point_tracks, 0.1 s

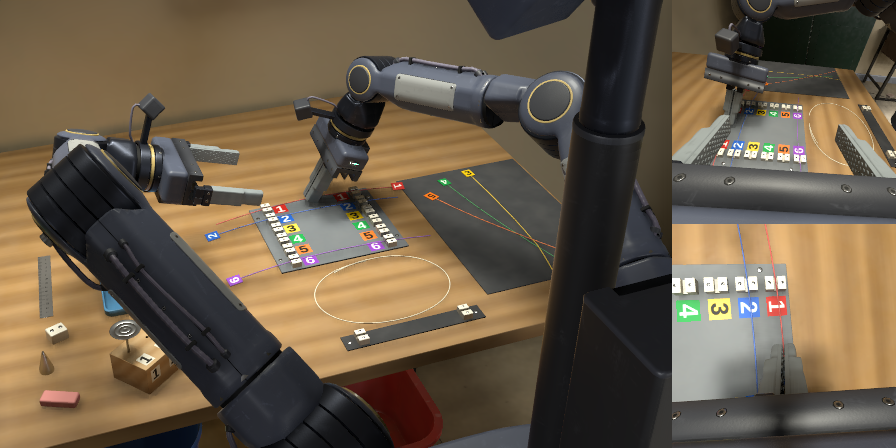R -37 -50 1515, -43 74 52, -32 -67 67, 1. L -133 -66 1322, 90 7 44, 35 51 -79, 110. Base. Camera 807, -1 -84 -55
0: (344.7, 132.9, 1.452)
1: (314.1, 196.0, 1.508)
2: (310.0, 187.5, 1.522)
10: (156.1, 167.6, 1.269)
11: (253.1, 198.2, 1.271)
12: (228.0, 154.7, 1.373)
base: (0.000, 0.000, 0.000)

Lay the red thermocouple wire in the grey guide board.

0: (344.7, 132.9, 1.452)
1: (315.6, 199.0, 1.503)
2: (308.6, 184.5, 1.527)
10: (156.1, 167.6, 1.269)
11: (253.1, 198.2, 1.271)
12: (227.9, 154.7, 1.373)
